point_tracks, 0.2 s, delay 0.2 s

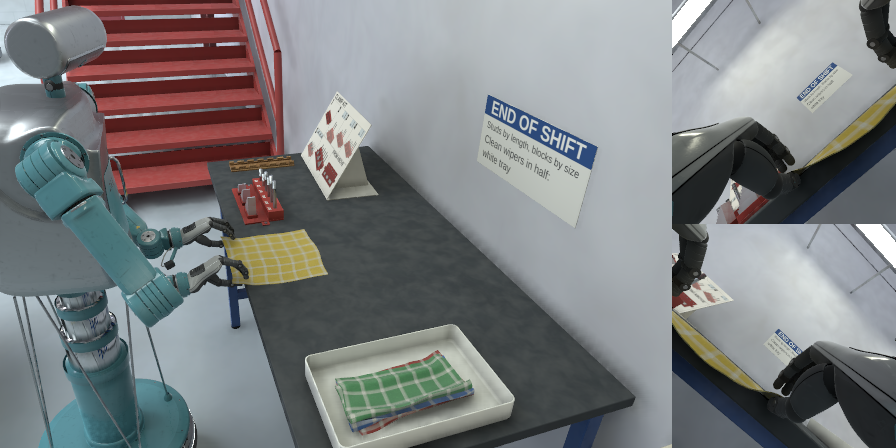R -253 143 1404, 79 34 52, 52 -82 -25, 12, tips 15 32 124, 21 59 126, 4 60 125. L -320 45 1578, 79 34 52, -52 81 26, 11, tips 15 -32 124, 21 -58 126, 4 -58 125. Base. Camera 834, 2 -87 -49
0: (198.3, 263.3, 1.342)
1: (237.0, 281.6, 1.408)
2: (242.7, 272.0, 1.400)
3: (0.015, 0.032, 0.124)
4: (0.021, 0.059, 0.126)
5: (0.004, 0.060, 0.125)
10: (190.7, 224.5, 1.516)
11: (225.6, 242.1, 1.582)
12: (230.4, 233.7, 1.574)
13: (0.015, -0.032, 0.124)
14: (0.021, -0.058, 0.126)
15: (0.004, -0.058, 0.125)
base: (0.000, 0.000, 0.000)

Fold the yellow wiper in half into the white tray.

0: (197.6, 264.5, 1.343)
1: (237.4, 281.0, 1.407)
2: (240.9, 275.1, 1.402)
3: (0.015, 0.039, 0.124)
4: (0.021, 0.050, 0.126)
5: (0.004, 0.052, 0.125)
10: (190.1, 225.8, 1.517)
11: (225.8, 241.9, 1.581)
12: (229.0, 236.4, 1.576)
13: (0.015, -0.039, 0.124)
14: (0.021, -0.049, 0.125)
15: (0.004, -0.050, 0.125)
